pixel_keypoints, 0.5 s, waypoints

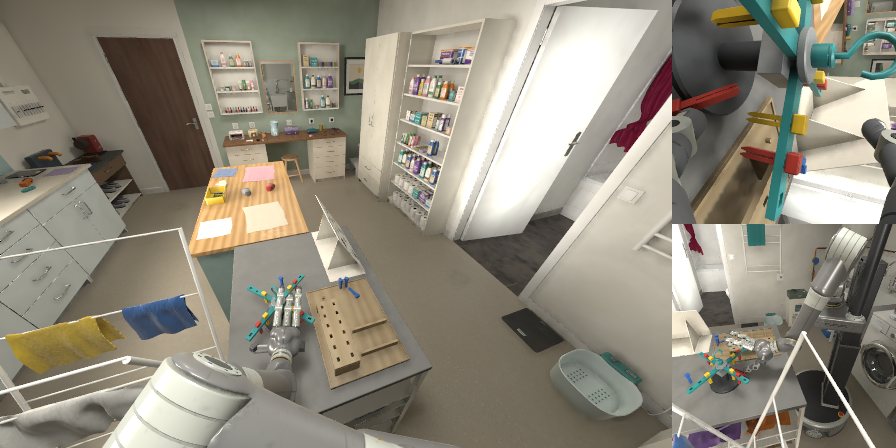R -173 347 829, -8 -25 96, 9 -97 -24, 137, tips 0 -80 177, 30 125 157, 0 80 178, -30 125 157. Base. Camera 1738, 0 -81 -58

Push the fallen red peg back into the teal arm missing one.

R448676503452668505454608501t500488496i500500500m500500500r500500500 B500500500
